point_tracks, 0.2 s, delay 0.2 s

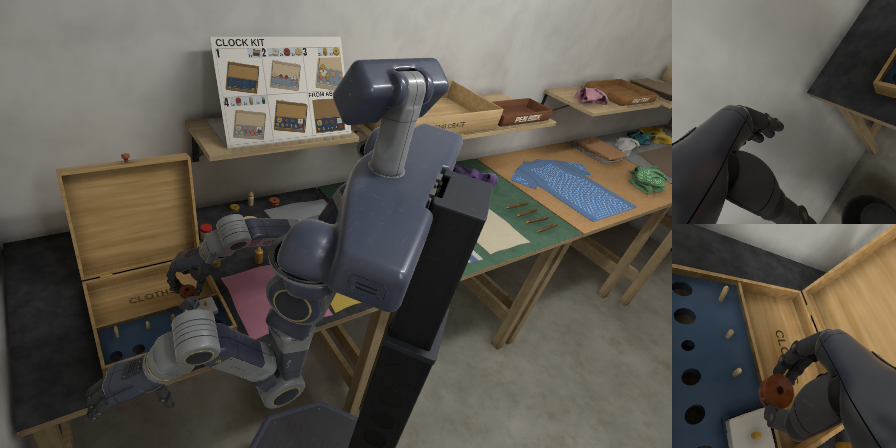R -379 166 1186, -15 79 59, -97 -23 6, 31, tips 15 23 124, 24 69 125, 7 68 125, -11 43 56, -22 42 51. L -362 320 835, -16 79 59, 99 9 15, 96, tips 15 12 123, 21 -106 124, 4 -106 125, -13 -107 122, -28 -104 102. Base. Camera 996, 15 -79 -59
0: (184.6, 252.6, 1.115)
1: (196.0, 290.4, 1.184)
2: (177.2, 285.7, 1.187)
3: (0.015, 0.023, 0.124)
4: (0.024, 0.069, 0.125)
5: (0.007, 0.068, 0.125)
6: (-0.011, 0.043, 0.056)
7: (-0.022, 0.042, 0.051)
10: (126.7, 359.5, 0.764)
11: (167.3, 401.6, 0.844)
12: (99.7, 399.5, 0.827)
13: (0.015, 0.012, 0.123)
14: (0.021, -0.106, 0.124)
15: (0.004, -0.106, 0.125)
16: (-0.013, -0.107, 0.122)
17: (-0.028, -0.104, 0.102)
base: (0.000, 0.000, 0.000)

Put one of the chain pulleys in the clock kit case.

0: (168.8, 270.1, 1.101)
1: (178.7, 306.5, 1.171)
2: (164.9, 303.7, 1.171)
3: (0.017, 0.037, 0.121)
4: (0.023, 0.062, 0.123)
5: (0.006, 0.062, 0.123)
6: (-0.011, 0.044, 0.055)
7: (-0.021, 0.041, 0.052)
10: (126.4, 359.8, 0.764)
11: (167.1, 401.8, 0.844)
12: (99.5, 399.7, 0.827)
